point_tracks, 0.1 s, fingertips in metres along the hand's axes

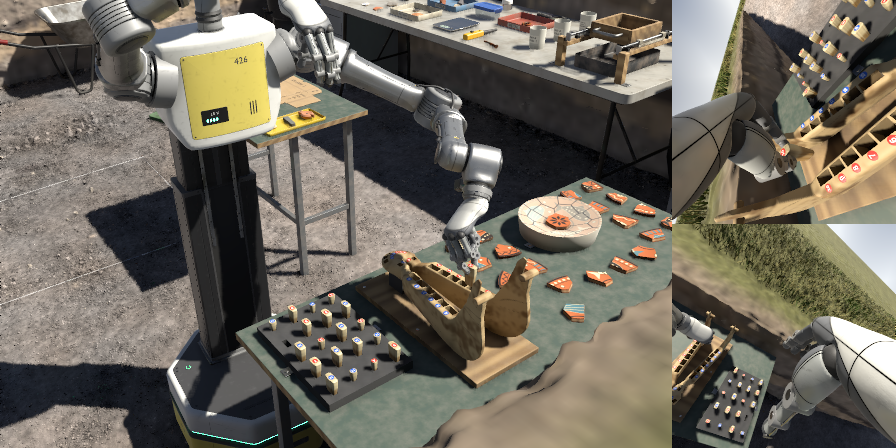R -36 -305 1377, 4 85 52, 48 44 -76, 104, tips 9 -10 133, 25 112 135, 7 113 135, -11 113 131. L 295 94 1541, 30 94 17, 77 -35 54, 3, tips 16 -37 134, 17 -62 135, 7 -49 67, -11 -47 60. Base. Camera 1055, -5 -85 -52
0: (313.3, 6.4, 1.315)
1: (303.0, 60.0, 1.424)
2: (332.0, 76.9, 1.330)
3 thumb: (0.009, -0.010, 0.133)
4 index: (0.025, 0.112, 0.135)
5 middle: (0.007, 0.113, 0.135)
6 ring: (-0.011, 0.113, 0.131)
10: (453.9, 214.4, 1.521)
11: (472.0, 263.5, 1.548)
12: (465.2, 267.4, 1.535)
13 thumb: (0.016, -0.037, 0.134)
14 index: (0.017, -0.062, 0.135)
15 middle: (0.007, -0.049, 0.067)
16 ring: (-0.011, -0.047, 0.060)
base: (0.000, 0.000, 0.000)

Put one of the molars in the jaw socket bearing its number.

0: (313.2, 6.4, 1.315)
1: (302.9, 60.0, 1.424)
2: (331.9, 76.9, 1.330)
10: (467.4, 217.7, 1.528)
11: (485.0, 266.7, 1.555)
12: (479.0, 270.3, 1.544)
13 thumb: (0.017, -0.053, 0.129)
14 index: (0.019, -0.047, 0.129)
15 middle: (0.007, -0.048, 0.068)
16 ring: (-0.011, -0.046, 0.060)
